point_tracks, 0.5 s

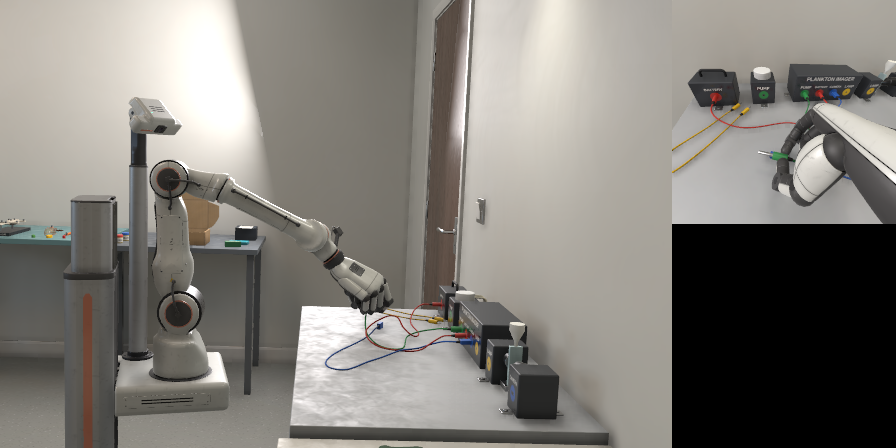R 102 255 1967, 14 84 53, 89 12 -44, 0, tips 24 51 154, 26 80 157, 9 64 89, -15 61 80, -31 60 72. Base. Camera 507, 3 -99 -11
0: (365.3, 278.2, 1.904)
1: (367.1, 310.6, 1.971)
2: (373.4, 311.9, 1.963)
3: (0.024, 0.051, 0.154)
4: (0.026, 0.080, 0.157)
5: (0.009, 0.064, 0.089)
6: (-0.015, 0.061, 0.080)
7: (-0.031, 0.060, 0.072)
base: (0.000, 0.000, 0.000)

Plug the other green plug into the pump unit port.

0: (371.8, 276.8, 1.919)
1: (378.8, 310.0, 1.980)
2: (384.0, 311.6, 1.966)
3: (0.026, 0.060, 0.150)
4: (0.028, 0.070, 0.152)
6: (-0.015, 0.062, 0.079)
7: (-0.031, 0.059, 0.072)
